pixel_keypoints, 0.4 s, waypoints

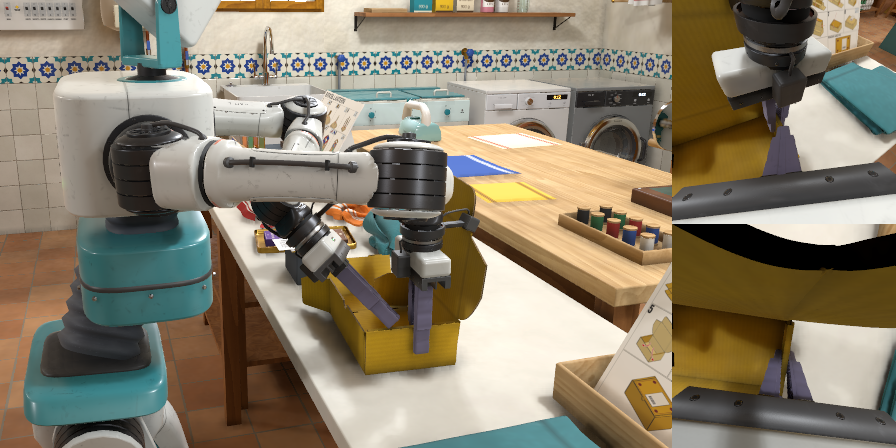R 134 193 1202, 1 95 30, 25 29 -92, 10. L 85 149 1183, 70 71 3, -10 14 -99, 0. Base. Camera 578, 1 -96 -29

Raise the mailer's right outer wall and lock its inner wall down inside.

R583574501578673498583683502 L502575503552659505552654505 B500500500
